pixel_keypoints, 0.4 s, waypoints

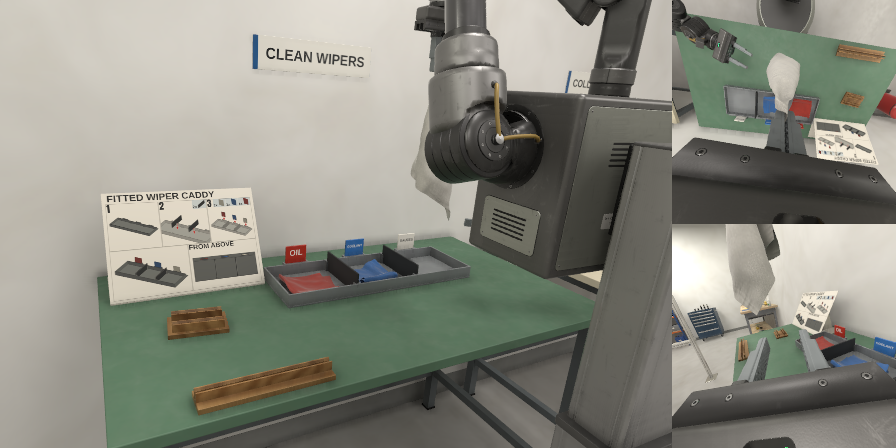R 359 6 1213, -98 -11 -15, -10 -36 93, 42. L 230 -360 1056, -7 96 29, -92 5 -38, 2. Base. Camera 583, 6 -96 -28

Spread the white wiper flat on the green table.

R674548451633521468631510469 L605180500595265502600265499 B500500500
